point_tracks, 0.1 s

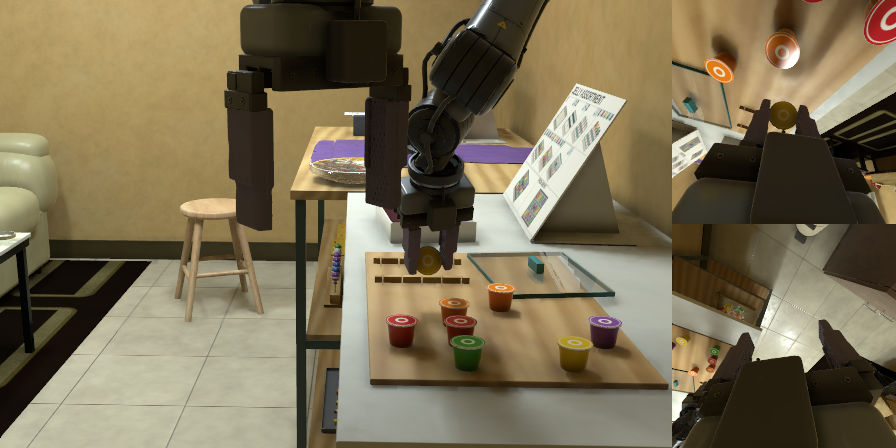R -9 -17 531, -1 97 24, -80 14 -58, 94. L 125 48 1089, 0 82 57, -98 12 -17, 39. Base. Camera 389, 1 -97 -24
0: (321.6, 9.2, 0.502)
1: (387.1, 187.3, 0.564)
2: (246.6, 208.1, 0.498)
10: (433.5, 183.1, 1.021)
11: (406.5, 261.3, 1.084)
12: (447.9, 255.9, 1.094)
base: (0.000, 0.000, 0.000)

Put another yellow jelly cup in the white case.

0: (321.6, 9.3, 0.502)
1: (387.0, 187.3, 0.564)
2: (246.5, 208.1, 0.498)
10: (429.9, 178.4, 1.033)
11: (409.4, 261.5, 1.085)
12: (446.2, 253.4, 1.099)
